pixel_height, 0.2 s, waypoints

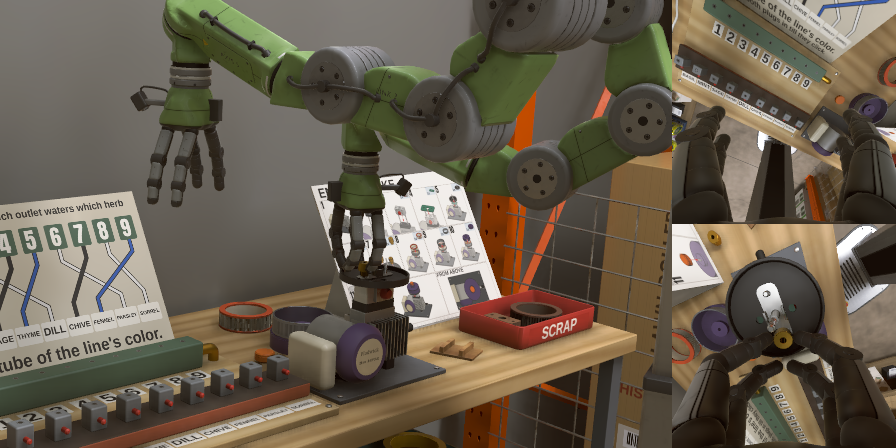R 54 441 1763, 0 100 0, 41 0 -91, 22, tips 18 -20 146, 18 19 147, -18 10 144, -18 -9 144. L -202 306 1615, 0 100 0, 30 0 95, 126, tips 18 74 147, 18 -74 147, -18 -74 147, -18 74 147. Base. Camera 635, 1 21 98, 100 -5 0

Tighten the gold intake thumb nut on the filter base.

R358262194500437500500t500500500i500501499m500506501r500493501 L187187329 B500500499
